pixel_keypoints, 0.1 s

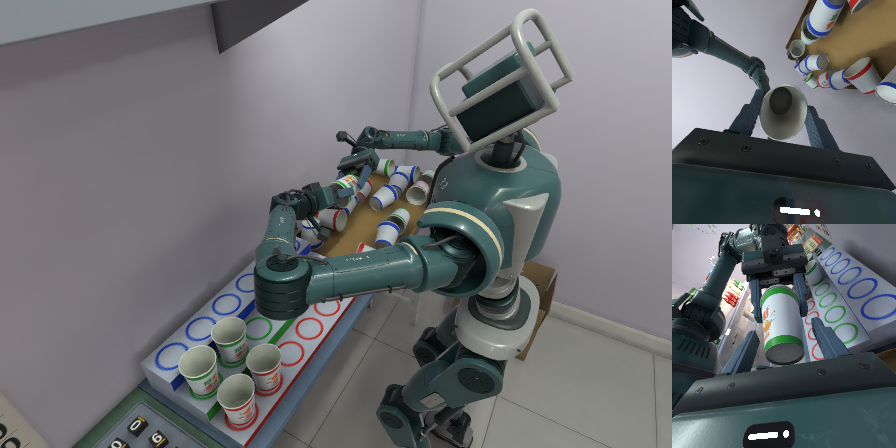R 33 -100 1104, -32 74 -59, -77 16 62, 74. L 10 -73 1066, 60 -21 77, -72 27 64, 60. Base. Camera 1703, -1 -80 -60

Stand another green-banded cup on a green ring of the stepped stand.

R525398504526435505499446504 L470469489490464488510452493
